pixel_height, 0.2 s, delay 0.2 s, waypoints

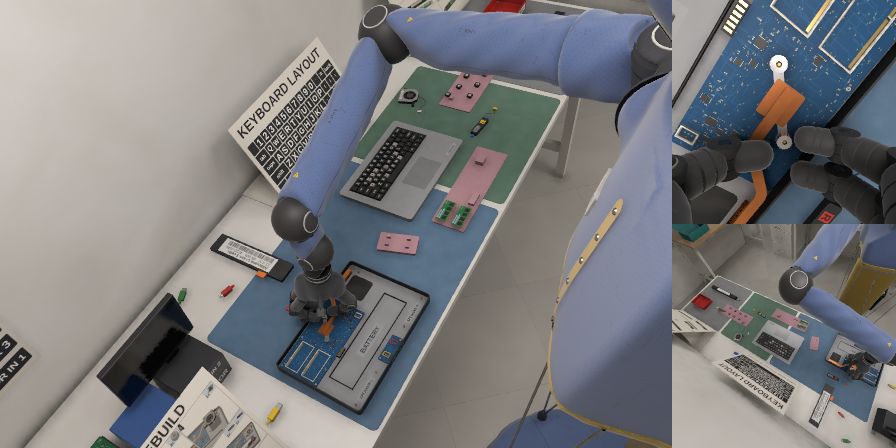R -205 1214 740, -9 99 6, -100 -9 0, 14, tips 0 -20 159, 15 17 160, -15 16 160. Base. Camera 1239, -11 77 63, 99 14 0

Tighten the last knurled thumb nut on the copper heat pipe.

R320313026509379499498t500502500i500500501m500501500 B500500500
